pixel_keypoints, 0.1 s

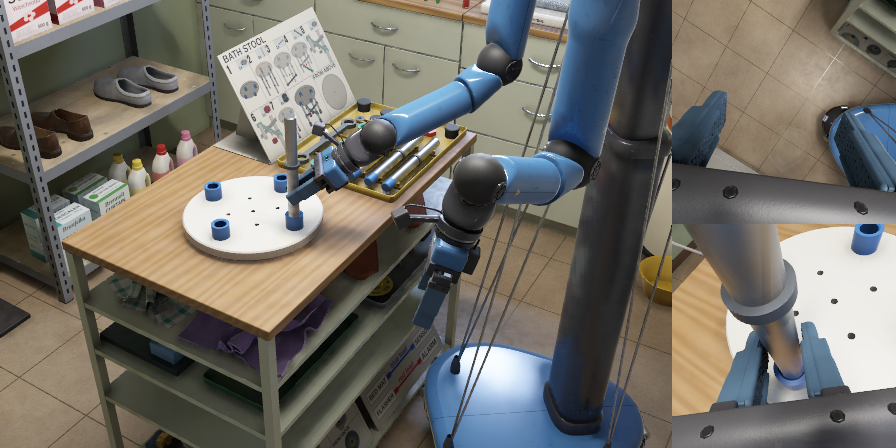R -91 -67 1769, -81 51 28, -7 -55 83, 31. L 141 121 1281, -29 83 48, 17 -45 88, 94. Base. Camera 1047, -1 -83 -56

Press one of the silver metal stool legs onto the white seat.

R502408500457463499457443502 L616520500 B500500500
